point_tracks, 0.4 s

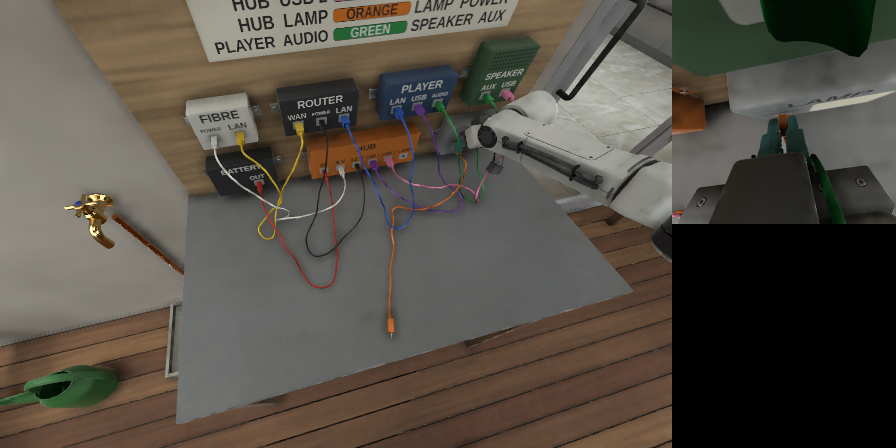R 351 -217 761, -13 0 99, 97 -21 13, 11. Base. Head -14 57. Camera 601, 0 -54 -84
0: (489.7, 131.9, 0.642)
1: (454.9, 146.9, 0.759)
2: (464.8, 145.1, 0.763)
base: (0.000, 0.000, 0.000)
head: (-0.244, 0.995)

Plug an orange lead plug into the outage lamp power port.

0: (490.2, 132.3, 0.642)
1: (452.5, 147.2, 0.757)
2: (467.3, 144.5, 0.764)
